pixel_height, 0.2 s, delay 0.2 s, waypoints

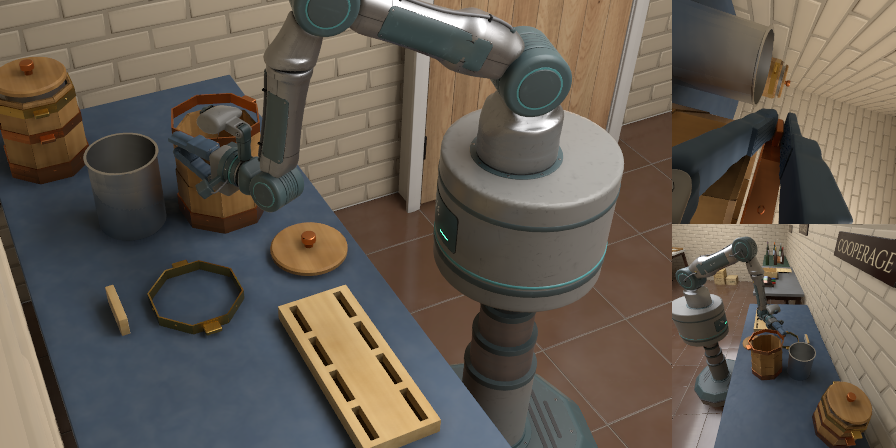R -311 1020 1508, -80 0 60, 1 -100 1, 10. Base. Camera 1247, 0 63 77, 100 1 0

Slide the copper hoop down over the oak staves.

R177137233500500499490 B500500500
